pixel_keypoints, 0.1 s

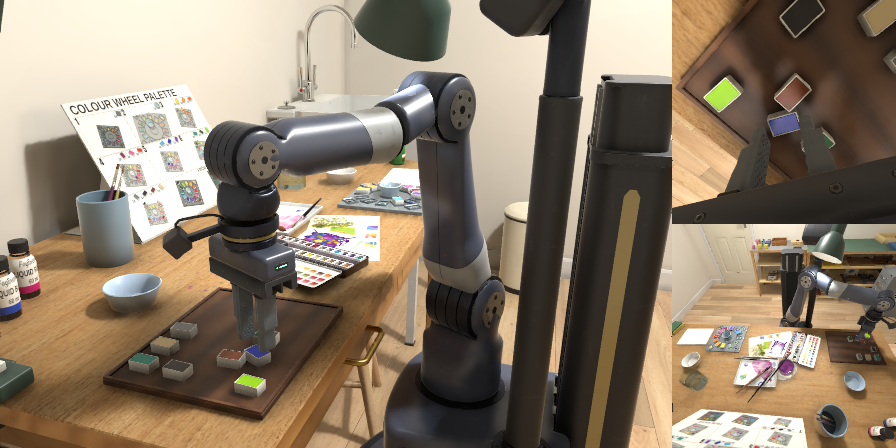R -98 135 724, 1 95 33, -70 -22 68, 31. Base. Camera 402, -1 -95 -32

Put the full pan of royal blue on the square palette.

R415535504435683500407659506 B500500500
